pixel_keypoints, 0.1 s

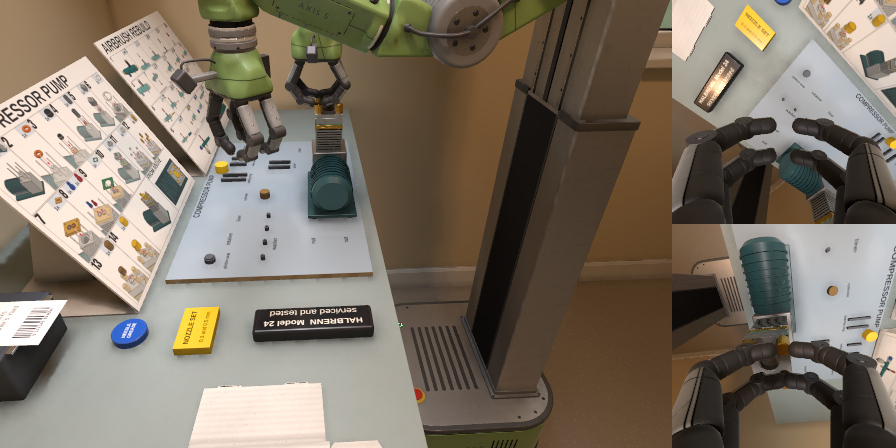R -34 -241 878, 1 76 65, -100 -2 4, 10, tips 18 -14 130, 18 12 131, -18 6 130, -18 -6 130. L -131 -103 652, 0 84 55, -69 -40 61, 15, tips 19 15 131, 18 -16 131, -18 -15 130, -18 15 130. Base. Camera 1278, 0 -84 -55

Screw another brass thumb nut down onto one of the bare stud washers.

R480226501487318502477318501t500501499i500497498m500498499r500502499 L401271500t500500500i500500500m500501500r500500500 B500500500
